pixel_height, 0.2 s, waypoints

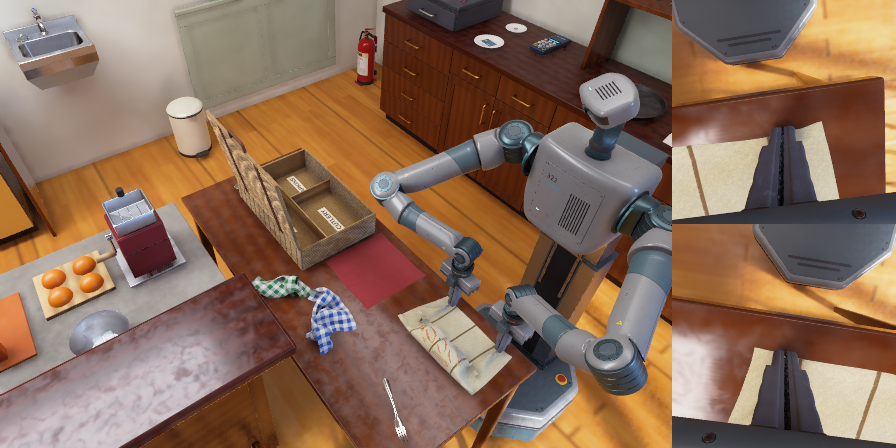R 379 1390 986, 0 100 0, 58 0 -82, 2. L 500 1389 811, 0 100 -1, 57 0 -82, 2. Base. Camera 1403, -1 71 70, 100 1 0

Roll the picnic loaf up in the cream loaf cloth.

R452298033500500500498 L500343033500500500498 B500500500
